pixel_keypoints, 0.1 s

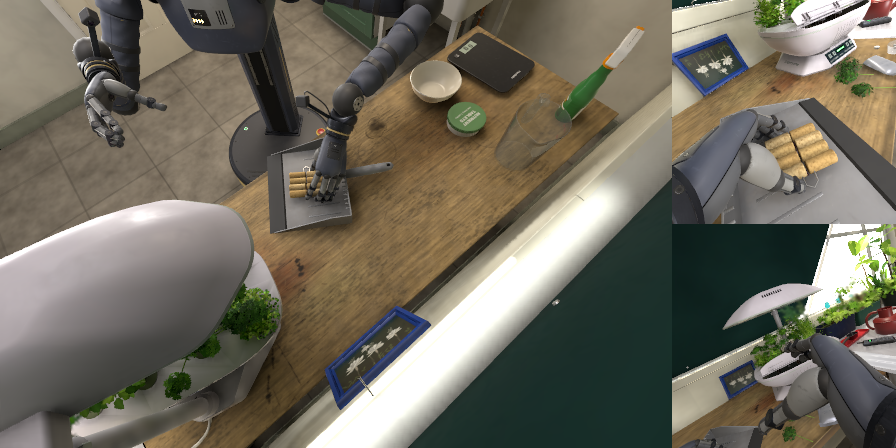R -398 -214 607, 86 50 10, -32 68 -66, 96, tips 15 -12 123, 21 106 124, 4 106 125, -13 107 122, -28 104 102. L -61 -114 799, -38 42 82, 0 -89 45, 74, tips 16 -5 127, 26 -94 127, 1 -93 128, -16 -98 123, -28 -101 104. Camera 1470, -6 -37 -93

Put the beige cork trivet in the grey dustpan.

R249293500 L493395503477418499476454507t500495500i500504501m500501500r499501500l500498500
